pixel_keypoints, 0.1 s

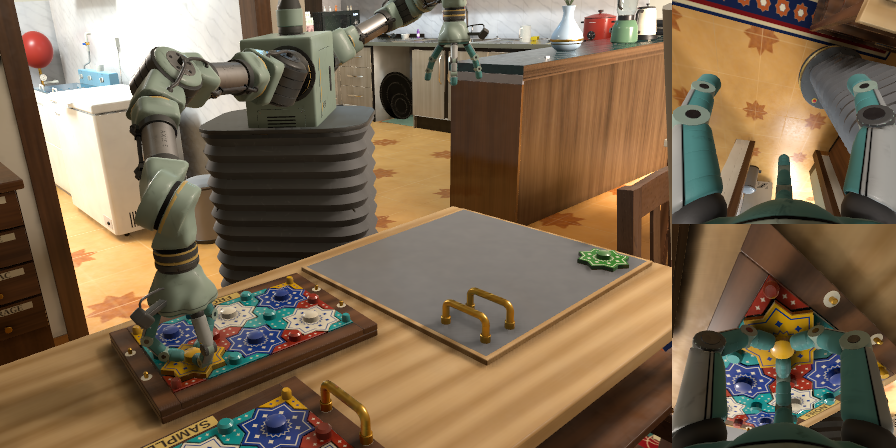R -210 197 877, 5 94 34, -65 -23 73, 21, tips 0 -20 132, 15 8 131, -17 9 131. L 329 -412 1679, 5 94 34, -16 35 -92, 142, tips 0 82 147, 71 -41 147, -71 -41 147. Base. Camera 507, -6 -94 -34

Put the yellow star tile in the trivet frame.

R346595503361709509353699497t500505497i493496495m506495496 L616213500616285500615275500 B500500500
